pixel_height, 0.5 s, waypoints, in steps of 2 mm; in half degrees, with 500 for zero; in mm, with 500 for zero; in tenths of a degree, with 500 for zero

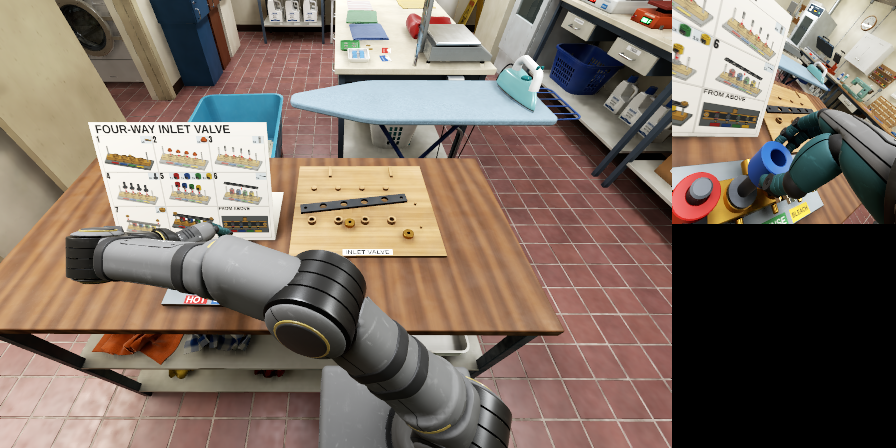R -253 478 346, -2 97 25, 72 -16 68, 35, tips 13 15 104, 21 63 105, 5 62 105. Base. Camera 1480, 0 76 65, 100 0 0

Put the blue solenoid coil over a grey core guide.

R216256485497504500486t501516497i499493499m501493498
